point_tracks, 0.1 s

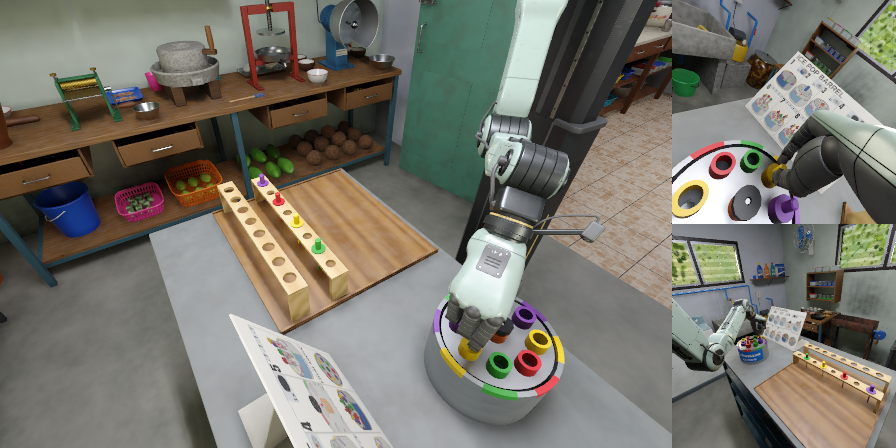R 223 174 533, 2 79 62, -60 50 -62, 0, tips 20 43 149, 22 70 150, 8 55 76, -13 51 68. Camera 648, 0 -76 -65
0: (497.4, 282.1, 0.459)
1: (478.5, 329.1, 0.540)
2: (474.0, 338.1, 0.527)
3: (0.020, 0.043, 0.149)
4: (0.022, 0.070, 0.150)
5: (0.008, 0.055, 0.076)
6: (-0.013, 0.051, 0.068)

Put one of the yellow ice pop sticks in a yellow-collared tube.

0: (497.2, 283.6, 0.460)
1: (478.2, 329.7, 0.541)
2: (473.6, 338.9, 0.528)
3: (0.021, 0.048, 0.147)
4: (0.022, 0.065, 0.148)
